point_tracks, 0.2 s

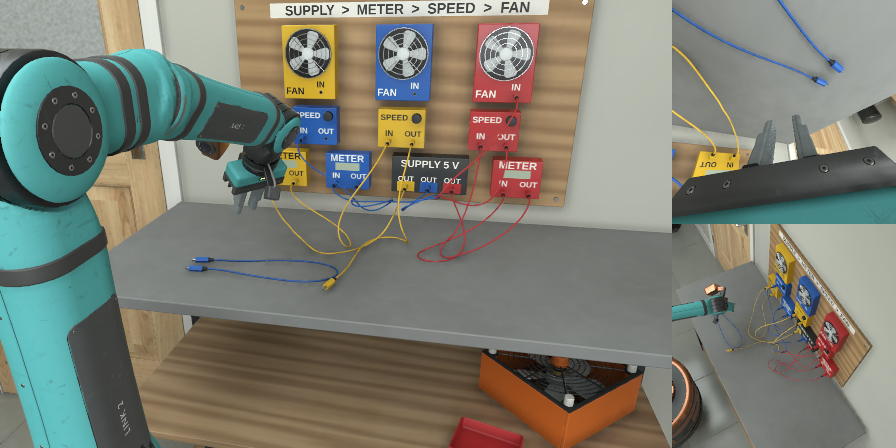R -187 -39 1110, -33 62 71, -78 25 -57, 24. Camera 499, -2 -93 -37
0: (257.3, 163.5, 1.025)
1: (253.6, 201.7, 1.123)
2: (234.7, 206.7, 1.098)

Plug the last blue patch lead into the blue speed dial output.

0: (255.2, 173.8, 1.039)
1: (237.2, 208.8, 1.129)
2: (222.3, 215.2, 1.095)
